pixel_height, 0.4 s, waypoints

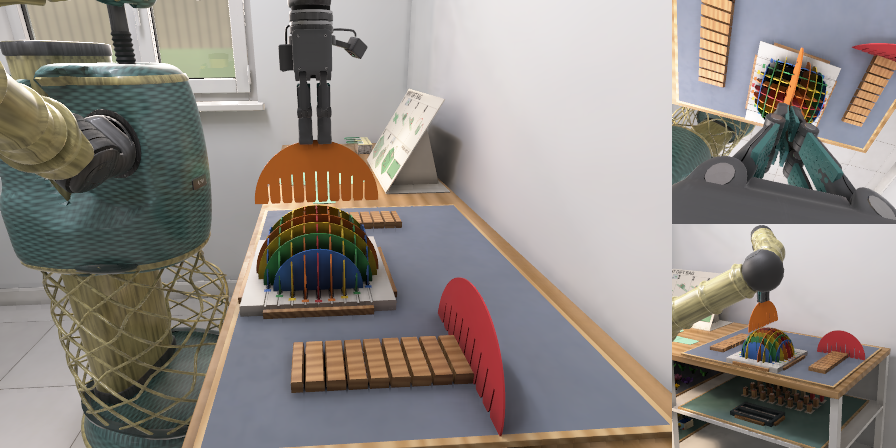R -35 107 648, 1 100 -1, 6 -1 -100, 2. Camera 364, 0 38 93, 100 1 0

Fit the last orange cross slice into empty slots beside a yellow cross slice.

R315162209501499502498
